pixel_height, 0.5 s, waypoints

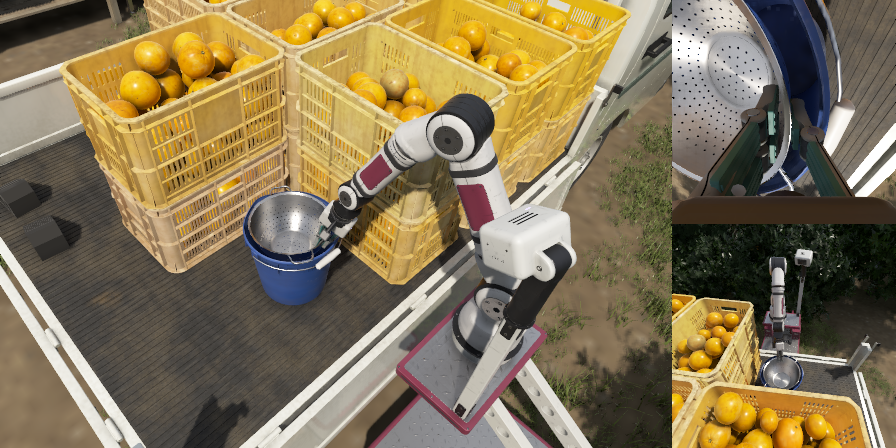R 12 1047 884, -30 94 17, 81 35 -48, 9. Camera 1308, 3 74 67, 100 -5 0

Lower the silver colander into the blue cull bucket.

R322240260501500501510
